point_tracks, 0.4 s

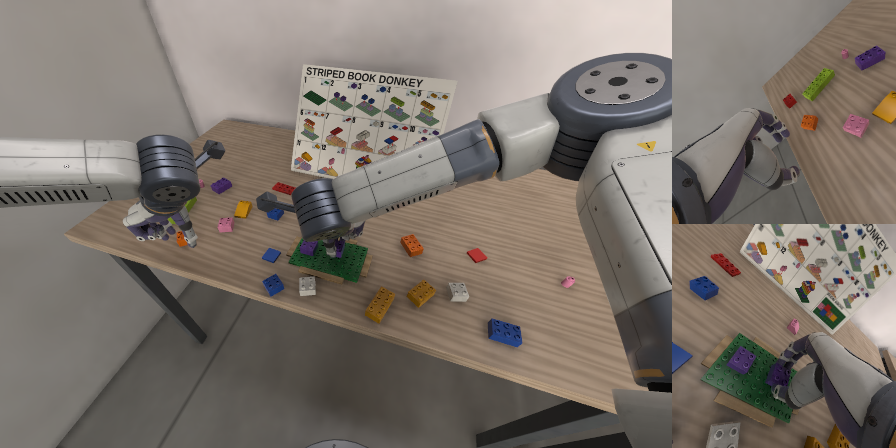R 0 45 580, 1 70 71, 32 -68 66, 26, tips 14 26 124, 24 66 125, 7 67 125, -10 40 58, -21 40 53. L -315 26 536, 0 70 72, 92 28 -27, 48, tips 15 -15 124, 24 -78 125, 7 -78 125, -10 -40 66, -21 -39 59. Base. Head -2 46. Camera 1242, 0 -70 -71
0: (334.6, 201.7, 0.494)
1: (331.7, 251.6, 0.565)
2: (338.4, 236.3, 0.595)
3: (0.014, 0.026, 0.124)
4: (0.024, 0.066, 0.125)
5: (0.007, 0.067, 0.125)
6: (-0.010, 0.040, 0.058)
7: (-0.021, 0.040, 0.053)
10: (147.7, 188.4, 0.450)
11: (190.7, 240.8, 0.527)
12: (165.0, 230.9, 0.545)
13: (0.015, -0.015, 0.124)
14: (0.024, -0.078, 0.125)
15: (0.007, -0.078, 0.125)
16: (-0.010, -0.040, 0.066)
17: (-0.021, -0.039, 0.059)
base: (0.000, 0.000, 0.000)
head: (-0.034, 0.796)

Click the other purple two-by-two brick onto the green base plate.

0: (334.8, 205.3, 0.500)
1: (332.8, 251.5, 0.575)
2: (337.4, 241.1, 0.596)
3: (0.018, 0.056, 0.113)
4: (0.021, 0.050, 0.120)
5: (0.006, 0.053, 0.119)
6: (-0.010, 0.042, 0.057)
7: (-0.021, 0.040, 0.052)
10: (147.7, 188.5, 0.450)
11: (190.8, 240.9, 0.527)
12: (164.9, 230.9, 0.545)
13: (0.015, -0.016, 0.124)
15: (0.007, -0.079, 0.125)
17: (-0.022, -0.039, 0.059)
